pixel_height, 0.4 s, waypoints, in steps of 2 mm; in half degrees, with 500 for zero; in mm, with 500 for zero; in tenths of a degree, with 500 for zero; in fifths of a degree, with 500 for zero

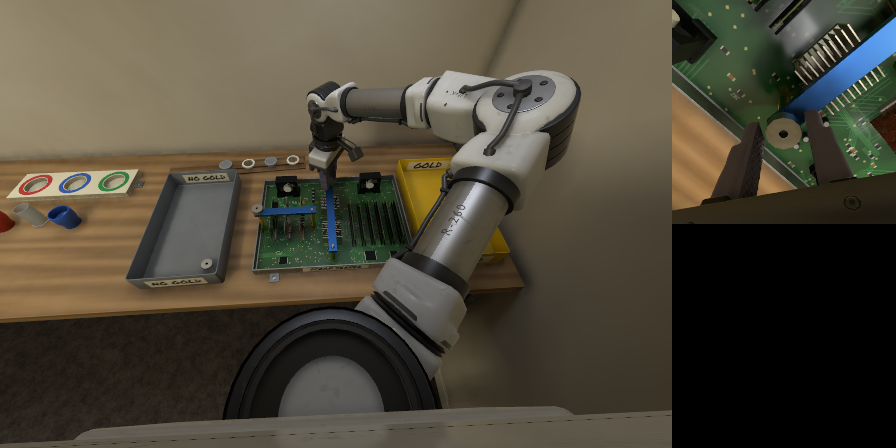R -20 514 517, 0 100 0, -43 0 -90, 34. Base. Head -2 54. Camera 1411, 0 81 58, 100 0 0

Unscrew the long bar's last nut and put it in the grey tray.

R328179448499500500484
